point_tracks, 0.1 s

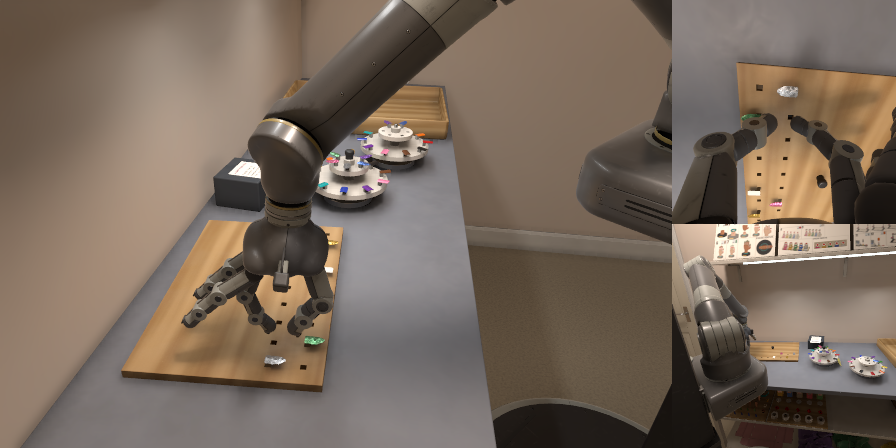R -79 141 769, -9 86 50, -99 -10 -1, 15, tips 0 -20 176, 30 124 157, 0 18 178, -30 125 157. Base. Camera 580, 2 -87 -50
0: (284.9, 251.4, 0.709)
1: (293.1, 321.2, 0.770)
2: (268.8, 318.8, 0.769)
3: (0.000, -0.020, 0.176)
4: (0.030, 0.124, 0.157)
5: (0.000, 0.018, 0.178)
6: (-0.030, 0.125, 0.157)
base: (0.000, 0.000, 0.000)

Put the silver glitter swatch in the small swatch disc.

0: (277.0, 265.7, 0.686)
1: (285.4, 336.8, 0.746)
2: (260.5, 333.5, 0.746)
